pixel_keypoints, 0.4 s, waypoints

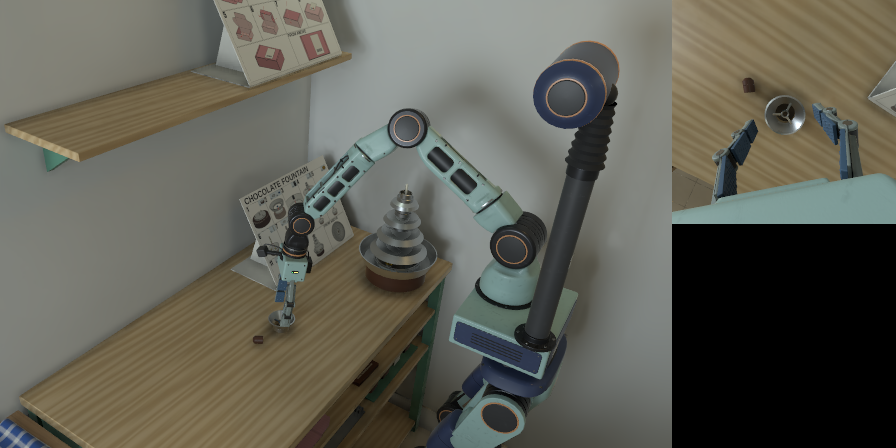R -145 230 1694, -20 86 46, -21 -50 84, 96. Base. Camera 1897, 6 -87 -50

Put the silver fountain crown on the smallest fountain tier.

R454581508 B500500500
